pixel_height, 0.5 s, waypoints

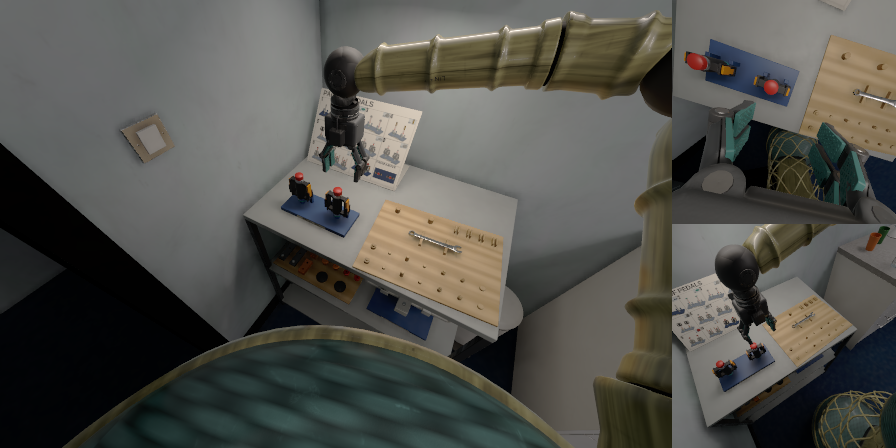R 21 415 546, 1 100 -1, 88 -1 -47, 80. Camera 684, 0 76 64, 100 0 0

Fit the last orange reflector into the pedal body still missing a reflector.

done
